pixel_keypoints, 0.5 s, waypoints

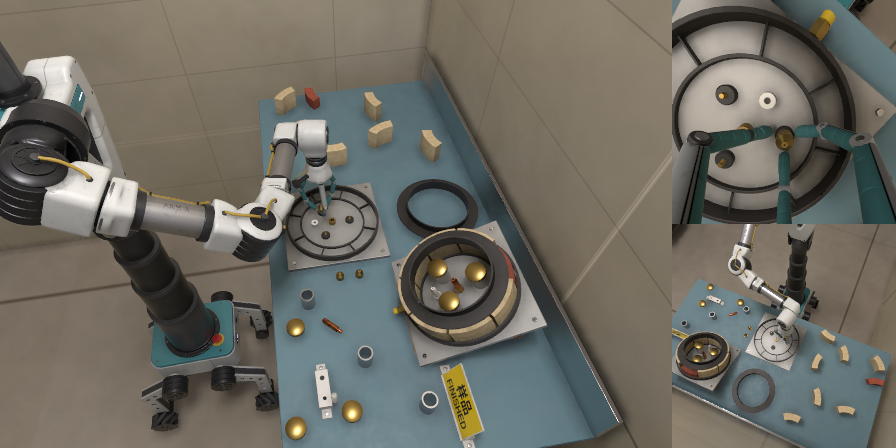R -45 -51 1385, 4 62 78, -27 -75 61, 33, tips 0 -23 199, 19 12 200, -19 12 200. Base. Camera 1086, -4 -62 -78

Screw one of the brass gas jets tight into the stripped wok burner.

R482435500495476510475474490t500500500i500500500m500499500
